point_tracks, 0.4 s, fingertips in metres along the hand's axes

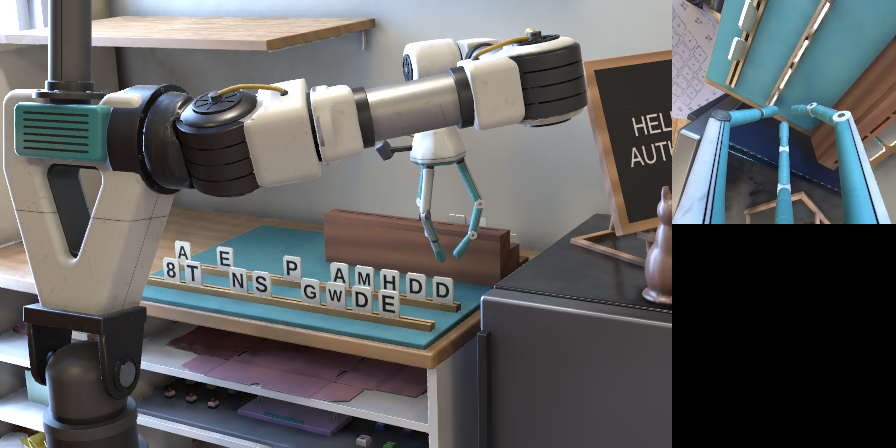R 173 43 1757, 11 97 24, 52 -26 81, 21, tips 0 -17 199, 15 9 200, -14 8 200. Base. Camera 615, -5 -96 -27
0: (439.0, 175.8, 1.729)
1: (439.7, 254.1, 1.740)
2: (451.2, 246.9, 1.774)
3 thumb: (0.000, -0.017, 0.199)
4 index: (0.015, 0.009, 0.200)
5 middle: (-0.014, 0.008, 0.200)
base: (0.000, 0.000, 0.000)

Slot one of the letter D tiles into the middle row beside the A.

0: (441.8, 190.1, 1.710)
1: (437.8, 268.7, 1.725)
2: (449.4, 261.3, 1.758)
3 thumb: (0.000, -0.016, 0.199)
4 index: (0.015, 0.008, 0.200)
base: (0.000, 0.000, -0.001)
